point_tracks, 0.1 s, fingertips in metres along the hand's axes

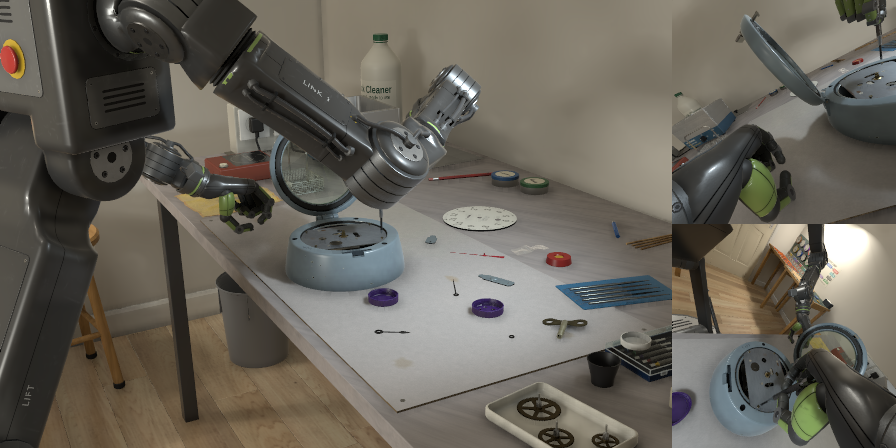R 73 -43 1401, -5 92 40, -90 -21 37, 0, tips 18 36 106, 19 53 108, 6 45 62, -10 43 56, -22 42 51. L -149 9 1599, 40 87 29, -78 49 -39, 3, tips 17 -34 107, 18 -60 107, 6 -43 74, -10 -40 66, -21 -39 59. Base. Camera 554, -4 -94 -33
0: (383.8, 127.8, 1.353)
1: (384.4, 198.2, 1.397)
2: (373.3, 195.8, 1.405)
3 thumb: (0.018, 0.036, 0.106)
4 index: (0.019, 0.053, 0.108)
5 middle: (0.006, 0.045, 0.062)
6 ring: (-0.010, 0.043, 0.056)
7 little: (-0.022, 0.042, 0.051)
10: (228.7, 172.2, 1.564)
11: (251.7, 230.8, 1.595)
12: (261.3, 224.9, 1.603)
13 thumb: (0.017, -0.034, 0.107)
14 index: (0.018, -0.060, 0.107)
15 middle: (0.006, -0.043, 0.074)
16 ring: (-0.010, -0.040, 0.066)
17 little: (-0.021, -0.039, 0.059)
base: (0.000, 0.000, 0.000)

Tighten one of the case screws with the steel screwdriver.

0: (384.2, 127.5, 1.355)
1: (384.7, 198.0, 1.398)
2: (373.0, 196.3, 1.403)
3 thumb: (0.018, 0.041, 0.104)
4 index: (0.020, 0.047, 0.104)
6 ring: (-0.010, 0.043, 0.055)
7 little: (-0.021, 0.042, 0.051)
10: (228.8, 172.1, 1.564)
11: (251.7, 230.8, 1.595)
12: (261.5, 224.8, 1.603)
15 middle: (0.006, -0.043, 0.073)
